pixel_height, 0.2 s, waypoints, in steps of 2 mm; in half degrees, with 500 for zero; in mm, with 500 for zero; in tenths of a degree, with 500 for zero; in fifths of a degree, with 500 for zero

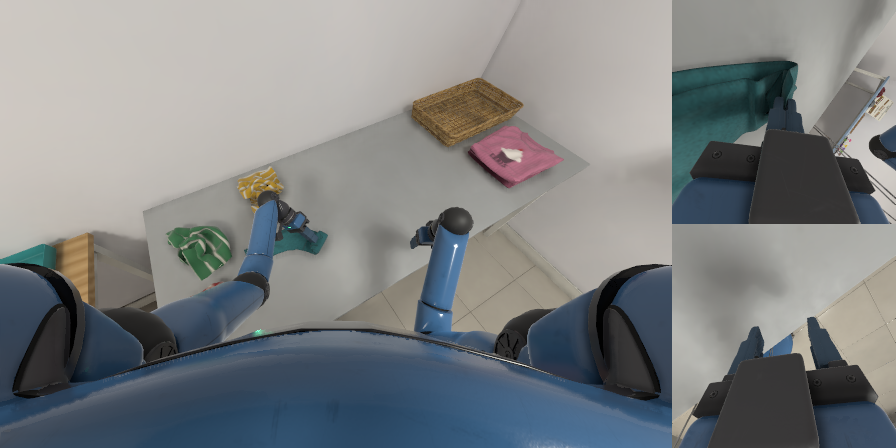R 302 707 326, 0 98 18, 100 0 0, 60. L -88 786 386, 64 71 -29, 65 -70 -30, 4. Base. Head 0 60. Camera 1626, 0 87 50, 100 0 0

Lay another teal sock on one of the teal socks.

R422243459 L311238417496500493498 B500500500
